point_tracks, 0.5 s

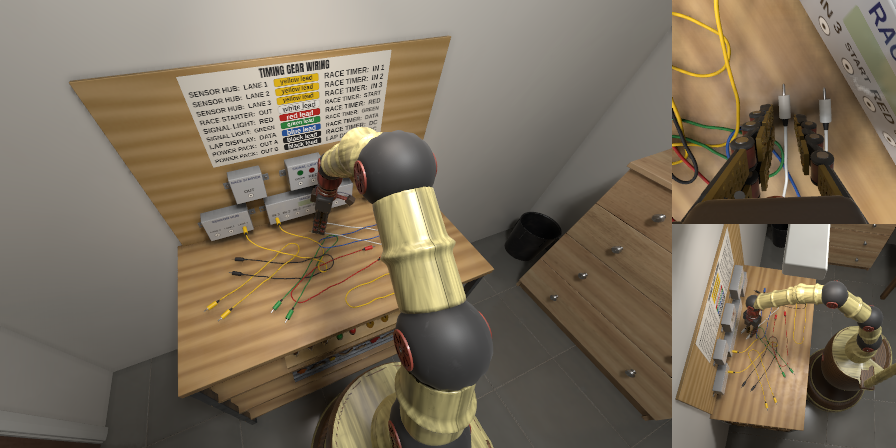R -59 8 976, -17 64 75, 16 -73 66, 23. Base. Head -22 48. Camera 776, 0 -67 -74
0: (323.5, 202.4, 0.886)
1: (317.7, 229.6, 0.962)
2: (320.0, 221.0, 0.991)
base: (0.000, 0.000, 0.000)
head: (-0.378, 0.835)

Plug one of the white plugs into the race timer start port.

0: (323.5, 207.1, 0.902)
1: (317.9, 233.5, 0.978)
2: (320.1, 224.9, 1.006)
head: (-0.376, 0.835)
